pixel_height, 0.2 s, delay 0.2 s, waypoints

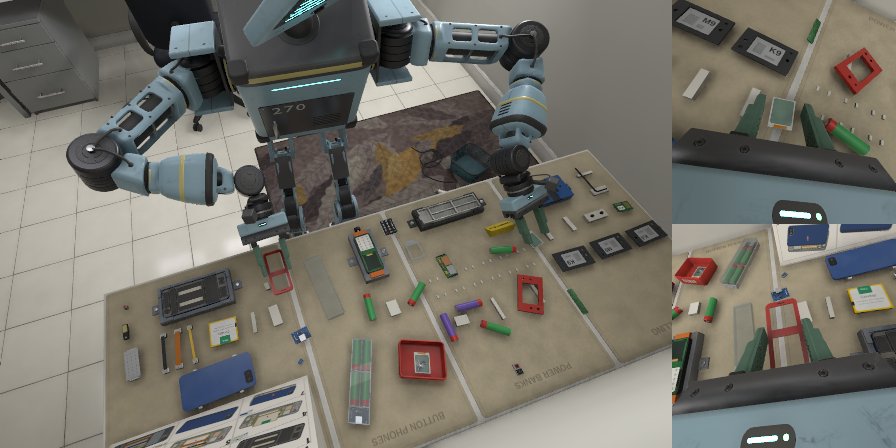R -162 779 360, 27 58 -77, -94 -1 -34, 46. L 497 843 477, 40 64 -66, -86 1 -51, 48. Camera 869, -3 85 52, 100 3 0

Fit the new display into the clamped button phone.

R276266090500500500491 L533235016
